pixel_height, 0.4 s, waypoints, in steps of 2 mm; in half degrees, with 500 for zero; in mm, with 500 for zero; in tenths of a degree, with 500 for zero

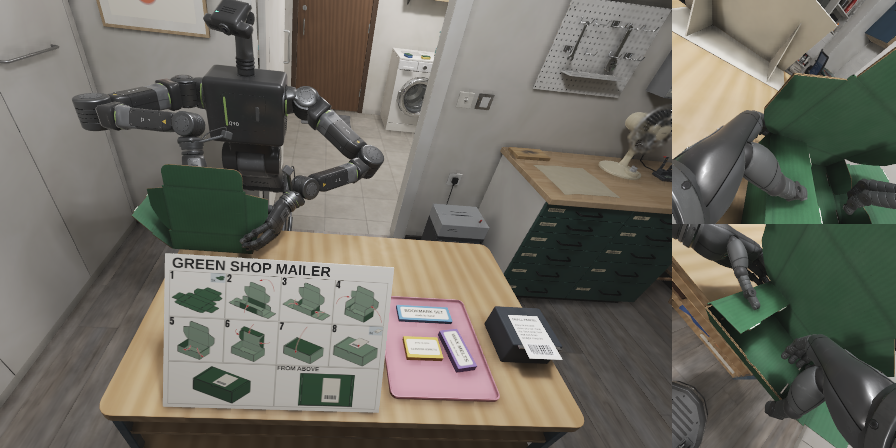R -347 610 873, -7 98 18, 32 19 -93, 71, tips 15 3 124, 21 89 125, 4 89 125, -12 89 121, -27 85 110. L -203 628 771, -93 34 -15, -22 -18 96, 96, tips 16 8 123, 21 -104 125, 4 -106 126, -13 -107 122, -28 -104 102. Base. Camera 1564, 6 61 79, 99 -10 0

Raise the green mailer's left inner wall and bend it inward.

R189180503494469499501t500500500i500500500m500500499r500501500l499506498 L244226467499501500499t496499500i500495498m500500500r500501500l500500500 B499500500
